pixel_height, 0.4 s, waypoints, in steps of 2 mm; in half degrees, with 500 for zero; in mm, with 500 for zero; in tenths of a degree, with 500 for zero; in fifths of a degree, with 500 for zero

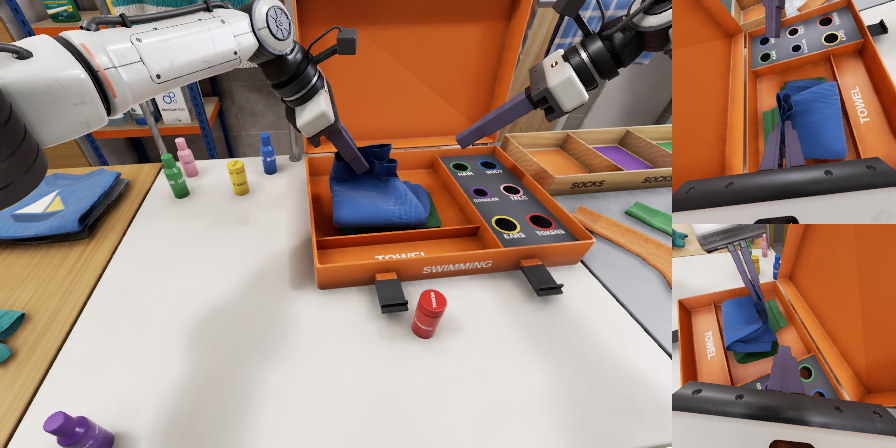R 227 250 500, -61 74 27, 40 0 92, 0. L 42 291 487, 51 83 21, 14 16 -98, 5. Base. Head -5 42. Camera 1178, 0 67 74, 100 0 0

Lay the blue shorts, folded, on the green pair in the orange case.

R464138464 L357165439498499501495 B500500500
